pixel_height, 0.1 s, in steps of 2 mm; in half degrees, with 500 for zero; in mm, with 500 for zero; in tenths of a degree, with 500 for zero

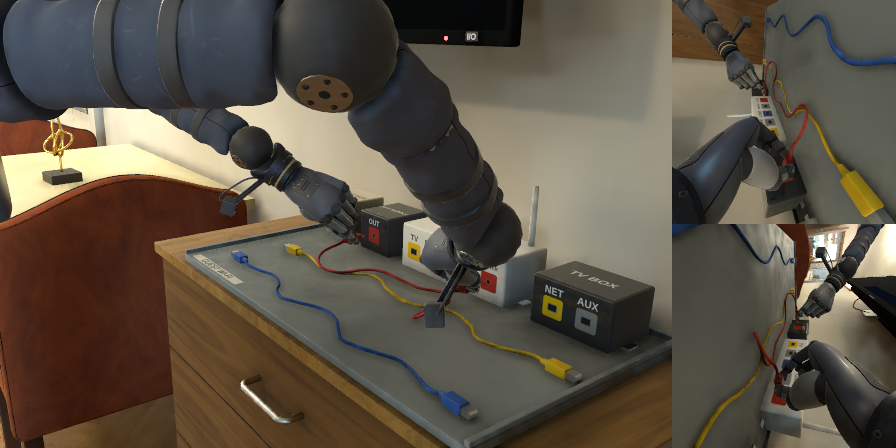R 184 344 850, 51 66 55, -67 -9 74, 0, tips 15 40 124, 17 64 125, 6 45 63, -10 43 56, -22 42 51. L 23 346 1069, 60 72 36, -54 3 84, 2, tips 14 -34 124, 16 -59 126, 7 -45 63, -10 -43 56, -22 -41 51. Base. Camera 1247, 0 29 96, 100 0 0

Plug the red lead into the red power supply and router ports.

R471283451500499500500t505528486i503472488m500499500r500500500l501499500 L351235450500502500498t503485495i503514495m500500500r500500500l500500500
